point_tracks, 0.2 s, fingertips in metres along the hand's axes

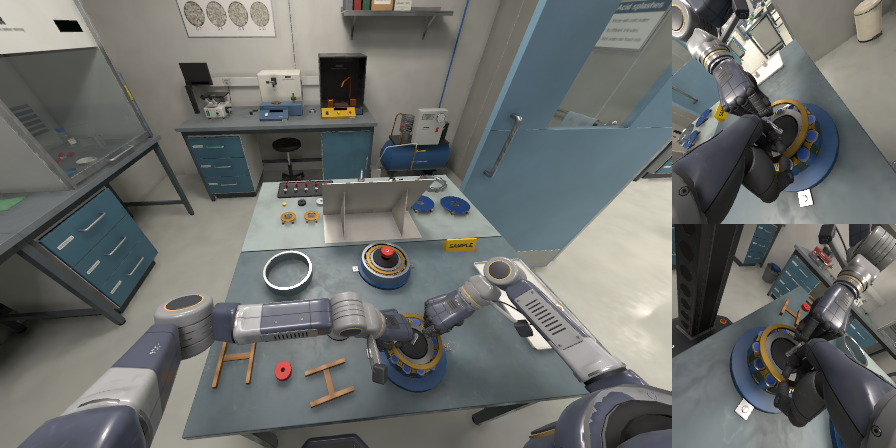R 265 296 603, -5 76 64, -97 12 -23, 0, tips 18 36 106, 19 55 108, 7 45 63, -10 43 56, -22 41 51. L 146 317 579, 5 75 66, -97 20 -16, 0, tips 17 -37 106, 18 -57 108, 6 -45 62, -10 -43 56, -22 -42 51. Base. Camera 683, 0 -76 -66
0: (450.6, 310.0, 0.525)
1: (436.6, 332.1, 0.605)
2: (430.2, 333.8, 0.600)
3 thumb: (0.018, 0.036, 0.106)
4 index: (0.019, 0.055, 0.108)
5 middle: (0.007, 0.045, 0.063)
6 ring: (-0.010, 0.043, 0.056)
7 little: (-0.022, 0.041, 0.051)
10: (397.9, 324.6, 0.500)
11: (387.9, 346.6, 0.578)
12: (395.1, 344.4, 0.581)
13 thumb: (0.017, -0.037, 0.106)
14 index: (0.018, -0.057, 0.108)
15 middle: (0.006, -0.045, 0.062)
16 ring: (-0.010, -0.043, 0.056)
17 little: (-0.022, -0.042, 0.051)
base: (0.000, 0.000, 0.000)

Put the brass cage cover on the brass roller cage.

0: (449.7, 308.9, 0.529)
1: (436.3, 332.2, 0.606)
2: (429.9, 333.9, 0.602)
3 thumb: (0.018, 0.043, 0.102)
4 index: (0.020, 0.046, 0.103)
7 little: (-0.021, 0.041, 0.051)
10: (397.1, 323.5, 0.503)
11: (387.0, 346.8, 0.578)
12: (394.2, 344.6, 0.581)
13 thumb: (0.019, -0.043, 0.103)
14 index: (0.020, -0.047, 0.102)
16 ring: (-0.010, -0.043, 0.055)
17 little: (-0.021, -0.041, 0.052)
